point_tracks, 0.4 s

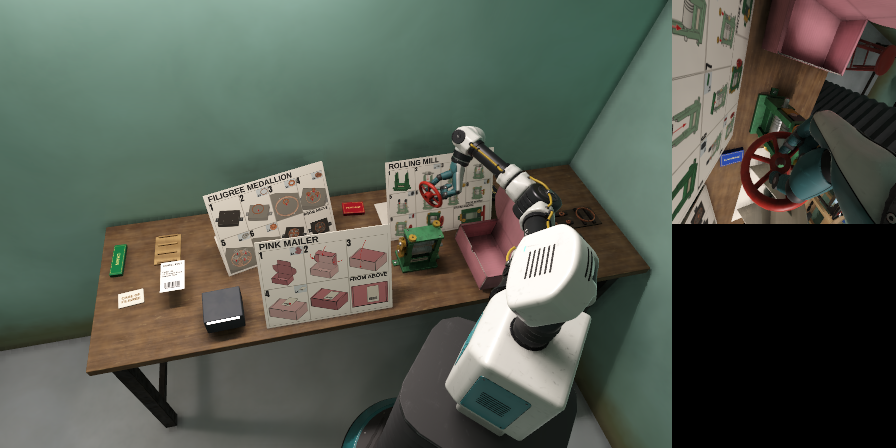R 326 -103 1495, -83 46 33, 54 82 21, 13, tips 15 27 124, 15 65 126, 6 45 63, -10 43 56, -22 42 51. Base. Camera 1319, 3 -63 -77
0: (463.7, 175.4, 1.455)
1: (428.7, 188.7, 1.492)
2: (433.5, 196.8, 1.498)
3: (0.015, 0.027, 0.124)
4: (0.015, 0.065, 0.126)
5: (0.006, 0.045, 0.063)
6: (-0.010, 0.043, 0.056)
7: (-0.022, 0.042, 0.051)
base: (0.000, 0.000, 0.000)

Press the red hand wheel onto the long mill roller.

0: (475.2, 190.0, 1.478)
1: (442.1, 204.9, 1.526)
2: (445.1, 209.9, 1.525)
3: (0.017, 0.055, 0.114)
4: (0.020, 0.036, 0.114)
